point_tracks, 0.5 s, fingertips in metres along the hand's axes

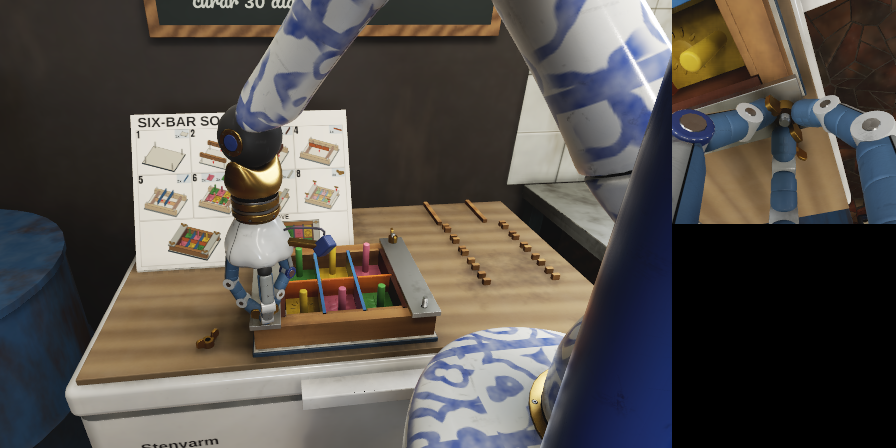R -103 120 628, -1 89 46, -67 34 -67, 11, tips 0 -14 146, 12 8 145, -10 6 145. Base. Camera 1336, 1 -89 -46
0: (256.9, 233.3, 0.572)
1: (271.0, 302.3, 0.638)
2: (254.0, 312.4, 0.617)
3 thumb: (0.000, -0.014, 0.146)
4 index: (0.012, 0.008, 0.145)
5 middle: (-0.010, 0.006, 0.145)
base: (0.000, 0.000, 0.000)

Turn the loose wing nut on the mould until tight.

0: (258.7, 233.4, 0.572)
1: (271.3, 308.5, 0.625)
2: (258.2, 306.1, 0.630)
3 thumb: (0.000, -0.011, 0.144)
4 index: (0.007, 0.004, 0.143)
5 middle: (-0.007, 0.004, 0.143)
base: (0.000, 0.000, -0.001)
